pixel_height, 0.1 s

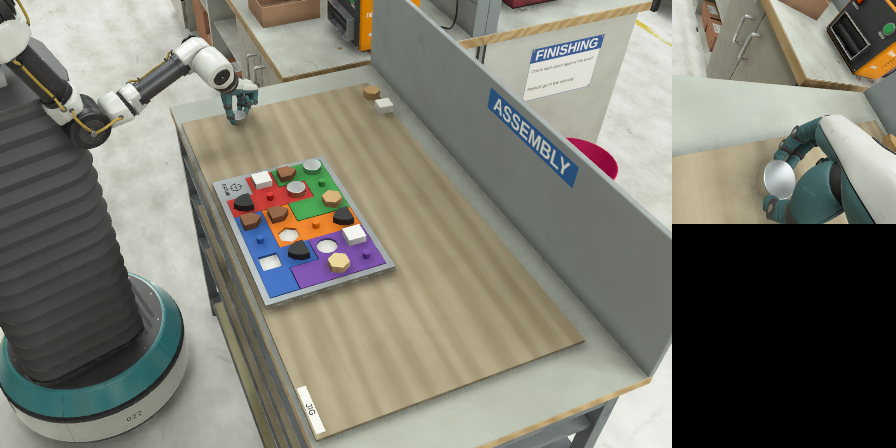R -255 987 1486, 0 100 0, 38 0 92, 35, tips 15 21 124, 24 71 125, 6 71 125, -10 40 61, -21 40 55. Base. Camera 1021, 0 68 73, 100 0 0

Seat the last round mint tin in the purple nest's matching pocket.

R237112039500500500485t501513497i499493499m500494498r500500497l500500498 B500500500
